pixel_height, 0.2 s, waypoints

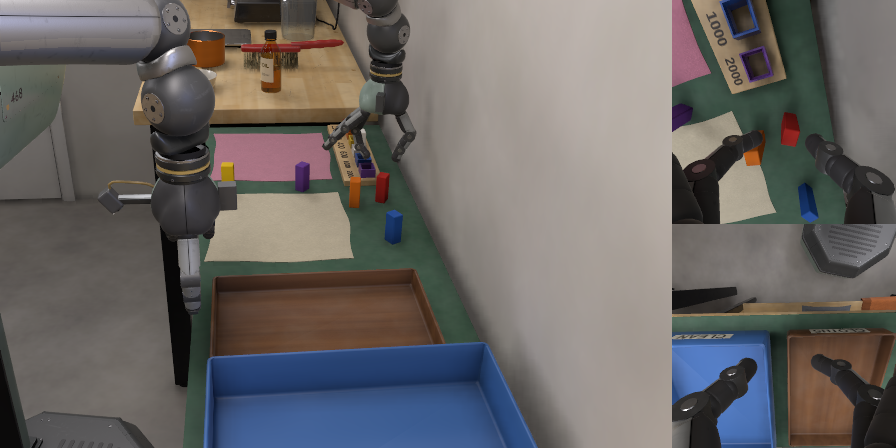R -158 505 745, 0 100 0, -18 0 98, 52, tips 0 -35 145, 23 103 129, 0 34 147, -23 103 129. L 105 569 1303, 1 100 0, 97 -1 -23, 41, tips 0 30 145, 23 -102 129, 0 -28 147, -23 -102 129. Base. Camera 664, 2 49 87, 100 -3 0

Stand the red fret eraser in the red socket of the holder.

R191282160500500500501t500501500i500500500m500500500r500500500 L382154094500503500501t500500500i500500500m500500500r500500500 B500500500
